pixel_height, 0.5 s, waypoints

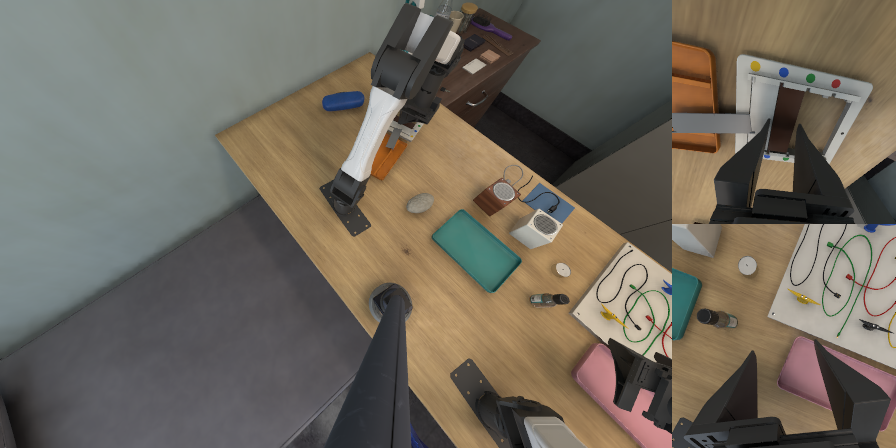R 599 506 -64, 21 89 40, 95 -8 -32, 75. L 238 596 653, 0 100 3, 56 -2 83, 35. Camera 620, 0 92 38, 100 0 0

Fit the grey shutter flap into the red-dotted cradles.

L402116035501492500509
